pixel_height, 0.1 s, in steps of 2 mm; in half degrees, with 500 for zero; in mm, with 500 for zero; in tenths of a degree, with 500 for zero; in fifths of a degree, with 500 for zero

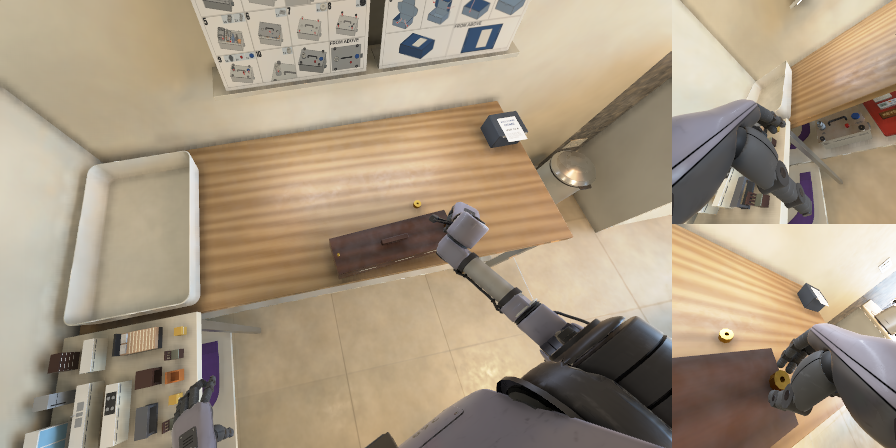R 371 836 347, 1 100 -1, 51 0 86, 34, tips 15 22 125, 23 71 126, 5 72 125, -11 40 65, -27 37 58. L -265 730 -144, -6 99 11, 51 12 -85, 96, tips 15 12 123, 26 -105 124, 5 -106 125, -16 -106 122, -40 -102 103. Base. Head -31 68. Camera 1731, 0 92 38, 100 0 0

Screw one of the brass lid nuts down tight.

R448223447500443501499t500500500i500500500m500500500r500500501l500500500 L217406500500500500500 B500500500 E501500
